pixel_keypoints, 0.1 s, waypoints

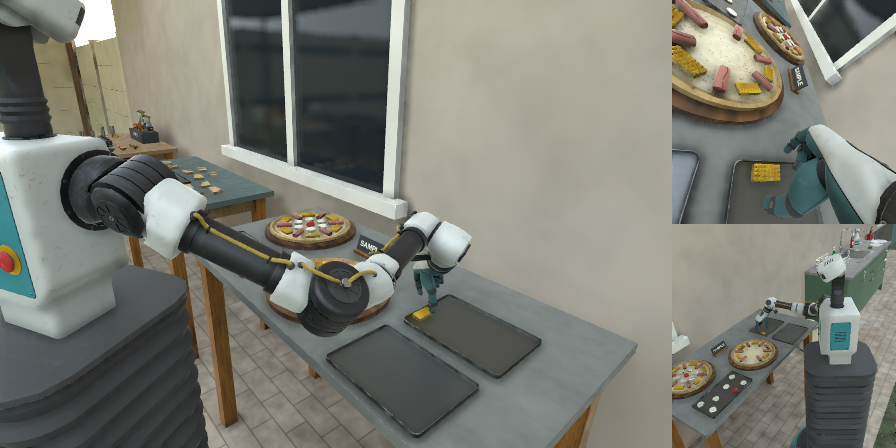R 222 186 995, 10 92 37, -16 -36 92, 44, tips 15 6 124, 15 87 125, 7 43 74, -10 40 66, -22 39 60. Base. Camera 585, 0 -93 -36

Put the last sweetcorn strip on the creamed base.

R591545502590622496586599504t500501500i500500500m500500499r500500499l500500500 B500500500
